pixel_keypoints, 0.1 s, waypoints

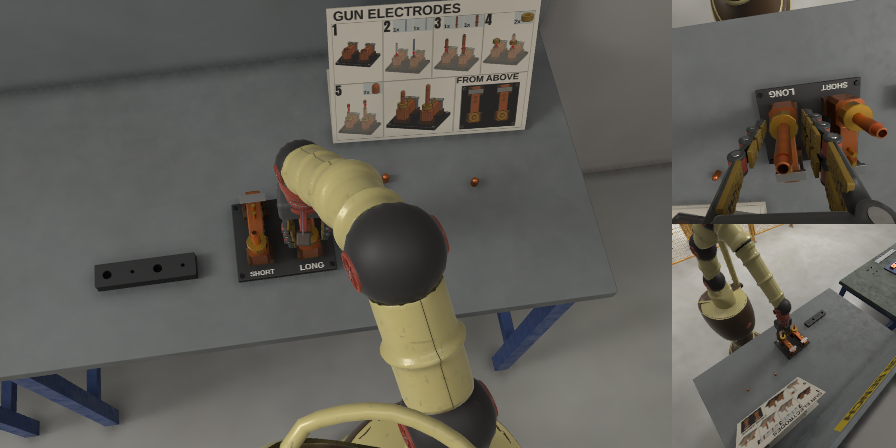R -54 16 1428, 1 39 92, -100 5 -2, 50. Camera 1428, 0 -39 -92

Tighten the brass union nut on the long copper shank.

R468472500487498504455524496
